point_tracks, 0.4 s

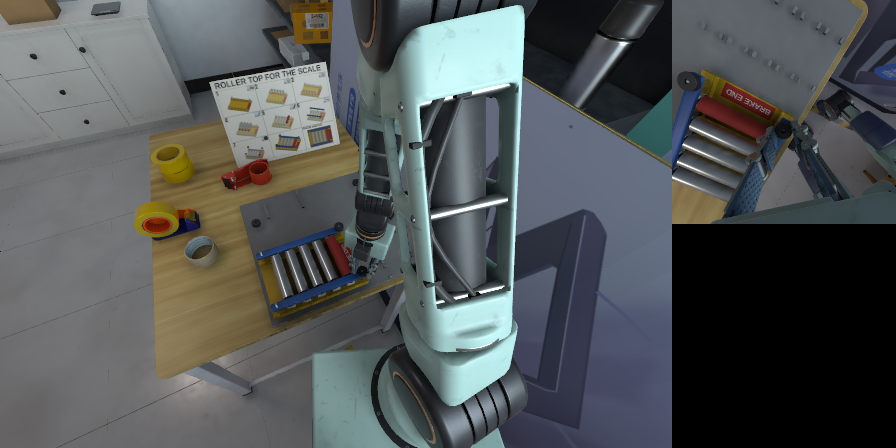R 69 117 723, -1 60 80, 91 33 -23, 26. Camera 734, 0 -60 -80
0: (366.3, 243.0, 0.626)
1: (353.3, 264.6, 0.728)
2: (370.0, 271.2, 0.717)

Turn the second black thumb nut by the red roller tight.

0: (369.3, 243.0, 0.628)
1: (363.1, 260.2, 0.737)
2: (367.0, 274.7, 0.712)
